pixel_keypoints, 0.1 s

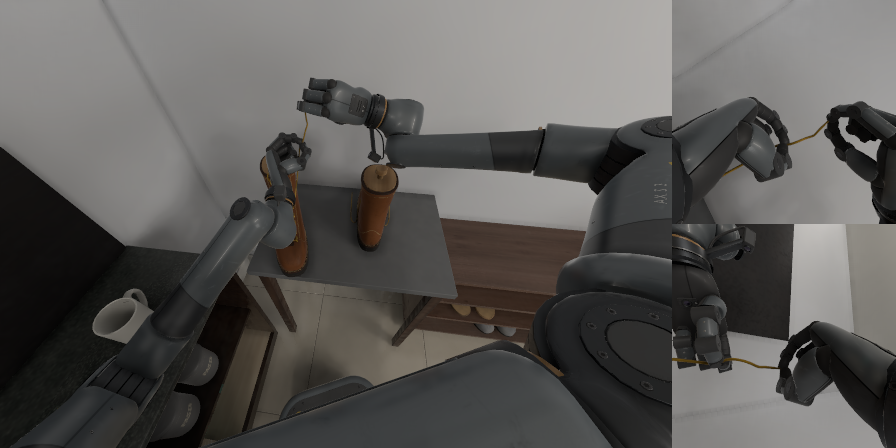R -70 -251 463, -87 -35 34, -43 22 -87, 0, tips 17 39 108, 24 50 109, 6 44 65, -13 42 58. L -77 -194 531, 66 -69 31, 75 62 -22, 0, tips 17 -40 108, 24 -50 109, 6 -44 65, -13 -42 58. Base. Camera 629, 0 -65 -76

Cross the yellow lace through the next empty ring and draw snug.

R518333499469321500464317500t501505498i499496497m500500501r500500500 L429423500471381498463371501t501496497i500504497m500500500r500500500 B500500500
